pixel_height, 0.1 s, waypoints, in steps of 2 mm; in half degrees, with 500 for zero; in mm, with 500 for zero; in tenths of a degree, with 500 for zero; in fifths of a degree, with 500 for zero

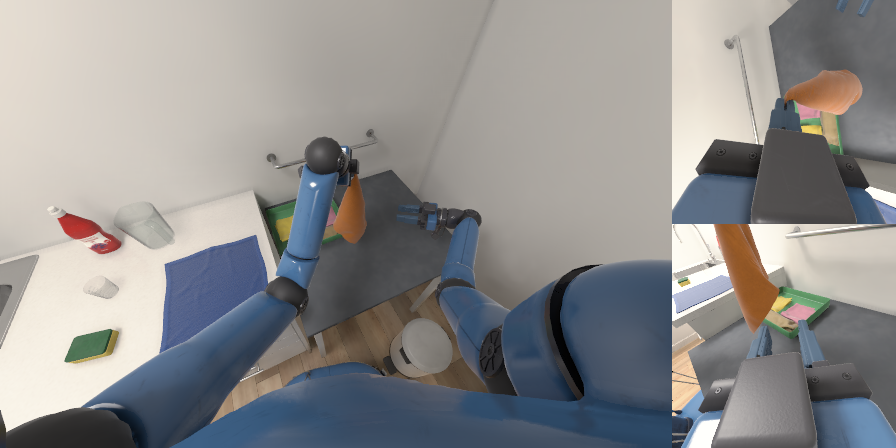R 242 634 545, -94 18 30, 31 0 95, 40. L 37 430 528, 27 71 65, -3 68 -73, 2. Base. Head -10 52. Camera 1630, 0 79 61, 100 0 0

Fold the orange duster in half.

R400212498500500499500 L348171600500500500501
